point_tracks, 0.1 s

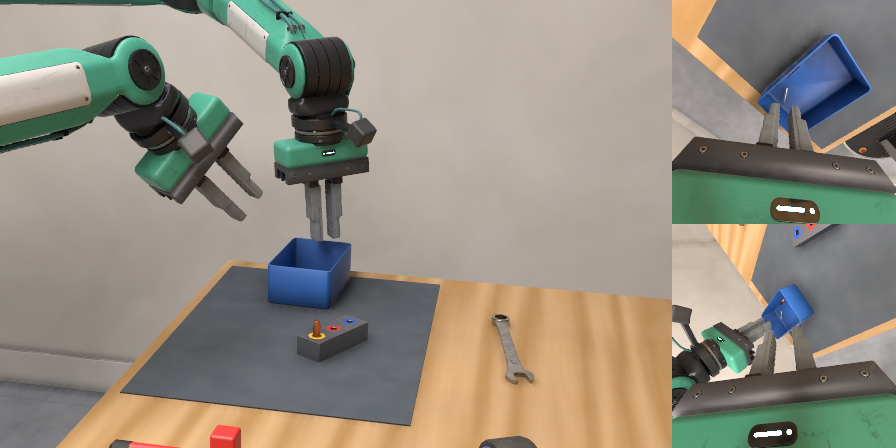R -106 -28 1058, 53 56 63, -56 79 -24, 22. L -14 7 1212, 5 95 32, -91 17 -38, 13. Camera 424, 3 -96 -28
0: (173.3, 131.8, 0.982)
1: (252.0, 184.0, 1.063)
2: (230.4, 213.1, 1.053)
10: (319.3, 137.7, 1.174)
11: (312.5, 230.6, 1.206)
12: (335.5, 226.3, 1.218)

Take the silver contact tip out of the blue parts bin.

0: (173.3, 131.8, 0.982)
1: (252.0, 184.1, 1.063)
2: (230.4, 213.1, 1.053)
10: (319.4, 140.3, 1.174)
11: (312.5, 233.2, 1.205)
12: (335.6, 228.8, 1.218)
